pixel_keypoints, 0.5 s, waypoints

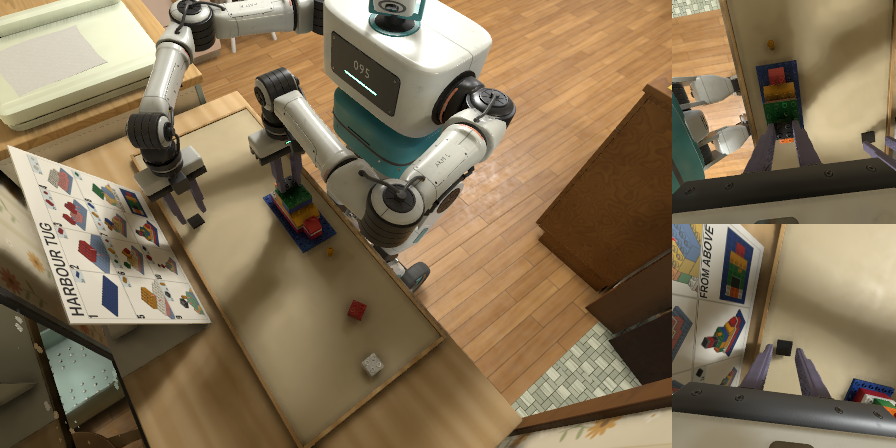R -342 -28 914, -3 54 84, 75 -55 37, 42. L -109 -97 893, -2 54 84, -82 48 -32, 31. Base. Camera 816, 2 -54 -84

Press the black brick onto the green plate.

R339433500 L447382501448439507455433496 B500500500
